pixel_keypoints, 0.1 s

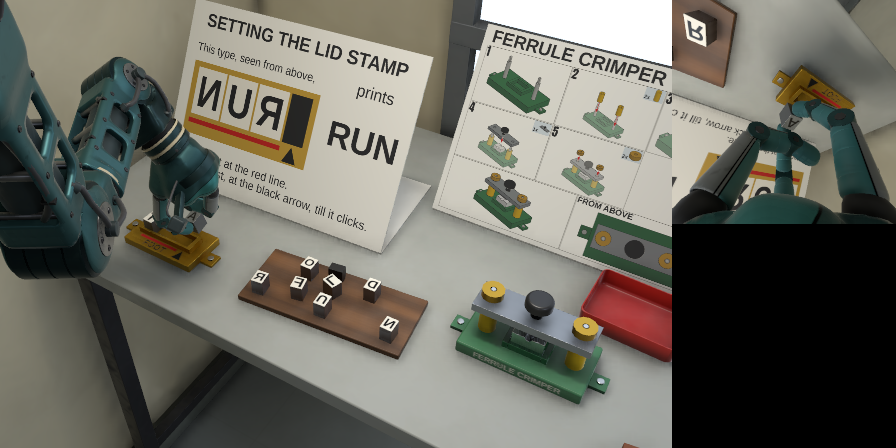R -198 -8 1071, 3 56 83, -89 -37 28, 30, tips 0 30 106, 18 10 152, -17 10 153. Camera 779, -1 -75 -66

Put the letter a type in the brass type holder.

R326396527347484523328469519i495497498m505497498
